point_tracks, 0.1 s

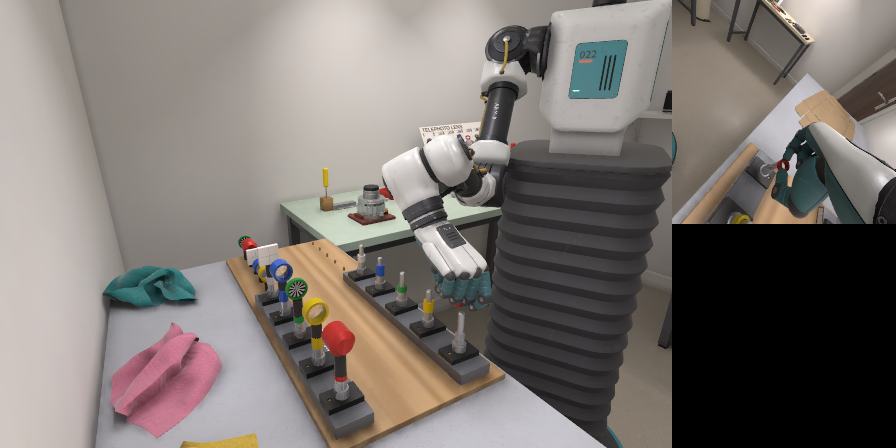R 194 131 614, 4 94 34, 55 27 -79, 6, tips 18 32 106, 18 60 108, 6 45 62, -10 43 56, -22 41 51. Base. Camera 459, -4 -94 -34
0: (463.1, 235.6, 0.573)
1: (450.9, 302.4, 0.624)
2: (463.9, 309.4, 0.604)
3: (0.018, 0.032, 0.106)
4: (0.018, 0.060, 0.108)
5: (0.006, 0.045, 0.062)
6: (-0.010, 0.043, 0.056)
7: (-0.022, 0.041, 0.051)
base: (0.000, 0.000, 0.000)

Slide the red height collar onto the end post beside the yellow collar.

0: (466.9, 238.2, 0.567)
1: (455.6, 306.7, 0.615)
2: (466.4, 312.0, 0.600)
3: (0.018, 0.037, 0.104)
4: (0.019, 0.053, 0.105)
5: (0.006, 0.045, 0.063)
7: (-0.021, 0.041, 0.051)
